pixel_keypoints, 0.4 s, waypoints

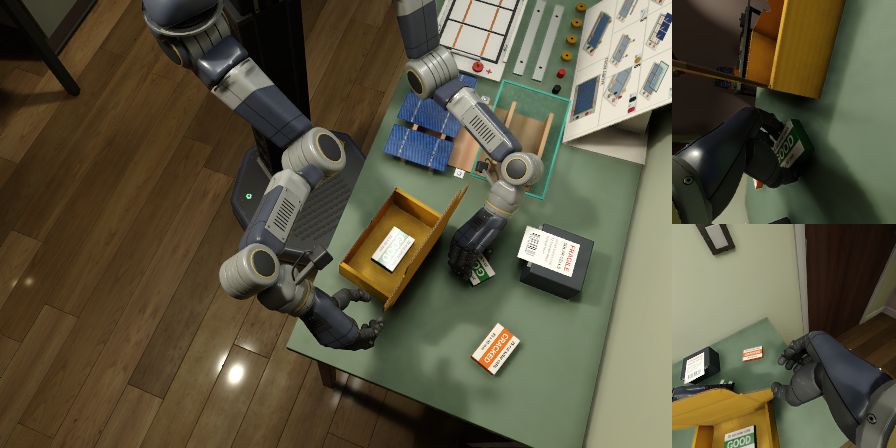R 58 145 923, 61 -9 79, 40 89 -21, 28, tips 15 25 124, 21 68 126, 4 68 125, -12 69 122, -28 71 109. L 299 83 1206, 19 76 63, 91 -38 18, 51, tips 16 -13 124, 20 -79 125, 4 -79 125, -12 -73 122, -28 -90 109. Base. Camera 1967, -1 -38 -93

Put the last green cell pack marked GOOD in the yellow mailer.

R489652500528610499539645501t500500500i500499500m500500500r500500500l500500500 L640476479652532480629547482t500487498i500510499m500505499r500500500l500500500 B500500500
